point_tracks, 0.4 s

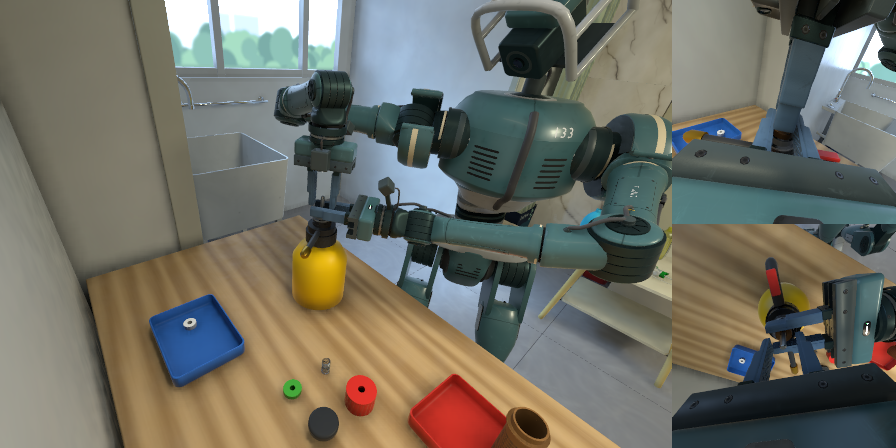R -27 -48 643, -8 87 49, 97 19 -17, 33. L -36 -32 658, -97 -19 18, 25 -47 85, 23. Base. Camera 534, 7 -87 -50
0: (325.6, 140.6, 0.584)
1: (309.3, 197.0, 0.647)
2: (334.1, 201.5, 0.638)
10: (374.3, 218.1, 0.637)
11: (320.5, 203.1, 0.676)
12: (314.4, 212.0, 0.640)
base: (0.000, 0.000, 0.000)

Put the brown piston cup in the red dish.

0: (325.9, 137.9, 0.583)
1: (309.3, 194.5, 0.646)
2: (334.2, 199.1, 0.638)
10: (374.4, 217.6, 0.637)
11: (320.1, 203.3, 0.674)
12: (314.8, 210.9, 0.642)
